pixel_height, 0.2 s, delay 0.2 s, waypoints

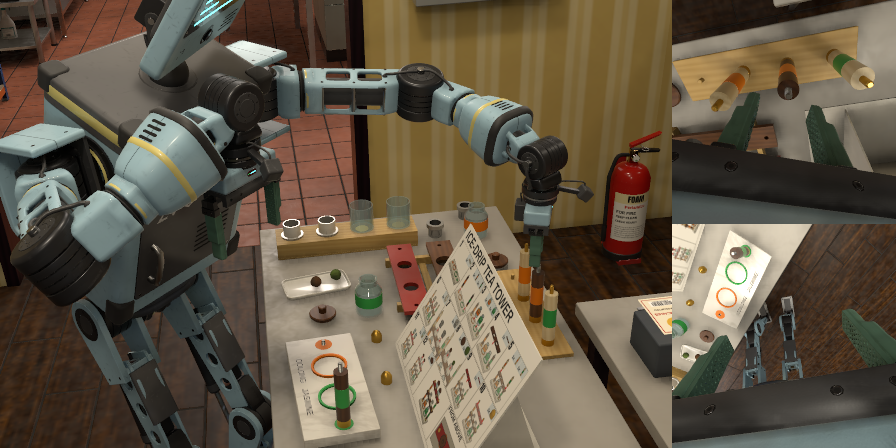R -167 621 1117, 0 100 0, -60 0 -80, 110. L 348 887 1457, 0 100 1, -29 1 -96, 48. Base. Camera 1055, -3 48 88, 100 6 0

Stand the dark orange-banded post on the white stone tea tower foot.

R247232435500500500500 L538259154 B500501500
